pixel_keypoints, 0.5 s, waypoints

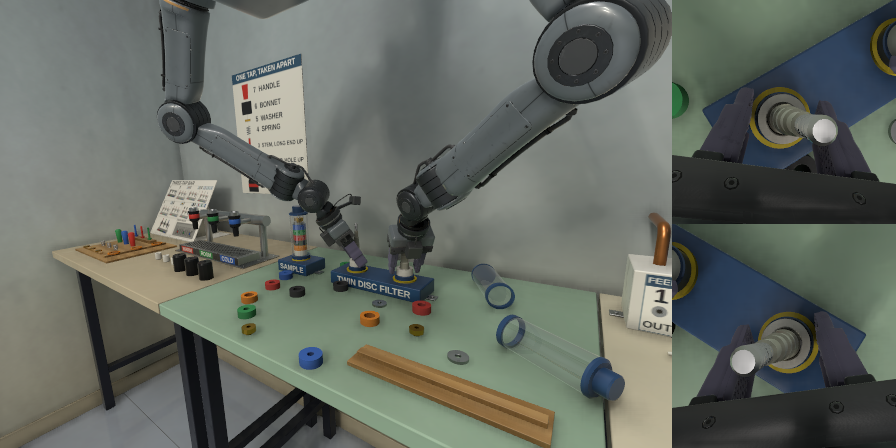R 169 104 800, 0 74 68, 100 -4 4, 52. L 59 93 882, 55 79 27, 22 17 -96, 52. Base. Camera 1130, -4 -98 -19

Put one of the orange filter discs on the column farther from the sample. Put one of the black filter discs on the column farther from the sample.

R552529354530587370563584371 L451498448 B500500500
